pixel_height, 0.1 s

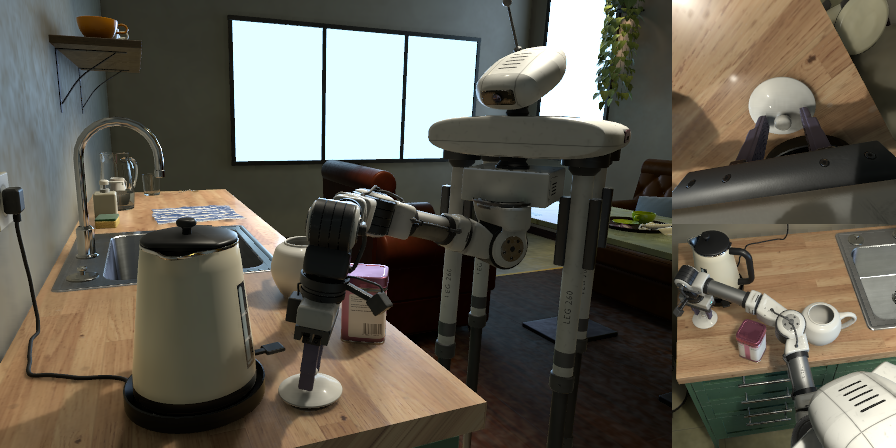R -32 361 658, -14 99 2, -13 0 -99, 43. Camera 400, 0 21 98, 100 -2 0

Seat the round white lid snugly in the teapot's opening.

R309370039500499500460
